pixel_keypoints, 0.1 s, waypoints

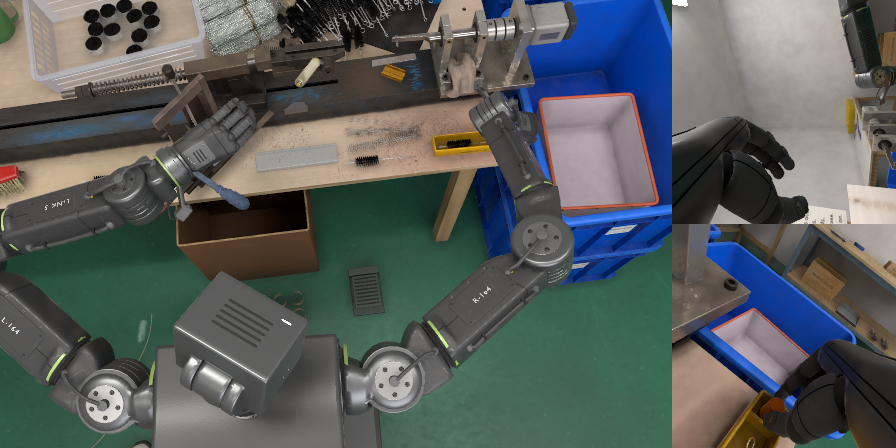R 373 -194 1318, -5 20 98, 98 -18 9, 4, tips 13 28 105, 13 52 106, 5 37 56, -8 35 50, -18 34 45. L -153 -164 977, 34 -69 64, -82 12 56, 26, tips 13 -20 104, 18 -58 105, 4 -59 105, -10 -59 102, -23 -61 92. Base. Camera 1983, -4 -34 -94

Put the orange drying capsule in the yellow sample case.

R692333502668365502676363502t501508498i501492498m500500500r500500500l500500500 L367415500394349499413341501t499501500m500501501l500499500 B500500500
